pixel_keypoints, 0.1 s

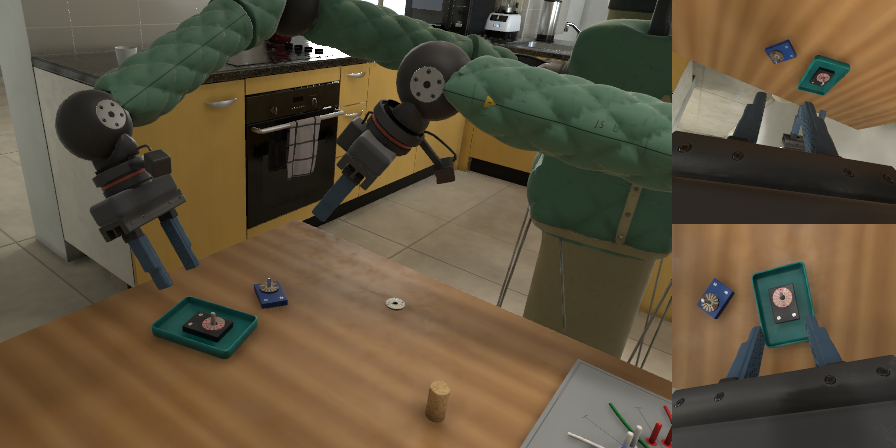R -213 61 700, 42 88 21, -37 38 -85, 47. L -9 -27 699, -58 65 49, -31 38 -87, 40. Camera 455, 6 -90 -43

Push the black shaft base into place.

R286424492347530493316563492 L549370500485480500499457500
